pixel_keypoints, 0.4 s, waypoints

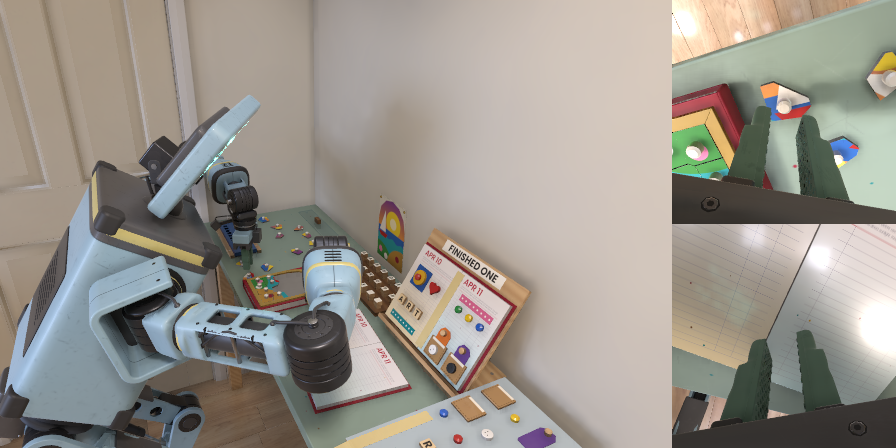R -12 247 1092, -1 90 43, 83 24 -50, 21. L -266 118 1434, -1 91 42, 9 -42 91, 21. Base. Camera 769, 1 -91 -42

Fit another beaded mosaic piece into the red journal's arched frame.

R494592500 L410517509414565509411575509 B500500500
